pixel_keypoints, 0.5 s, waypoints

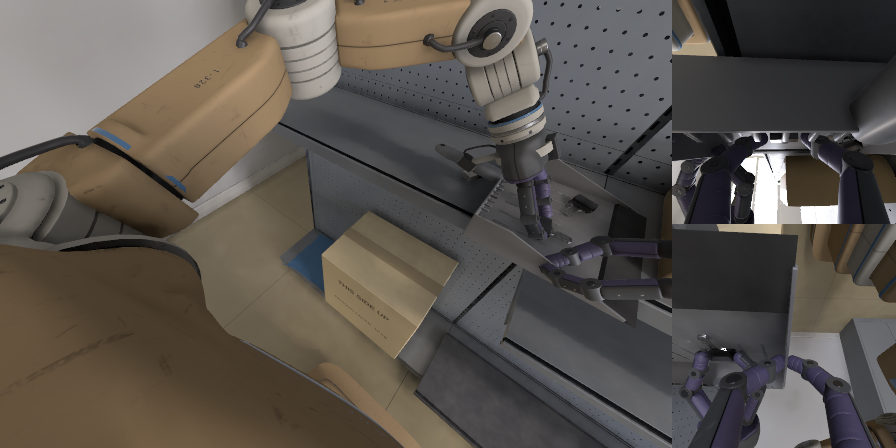R 287 53 318, -52 11 85, -67 56 -48, 0, tips 0 -5 146, 0 9 146. L 321 -5 379, 50 79 34, 60 -60 52, 37, tips 0 27 146, 0 -26 147. Camera 1273, 0 -66 -75

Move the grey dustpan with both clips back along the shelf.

R878565490722549498717568489t500497500i500503500 L692352411717450416710482426t500500500i500501500
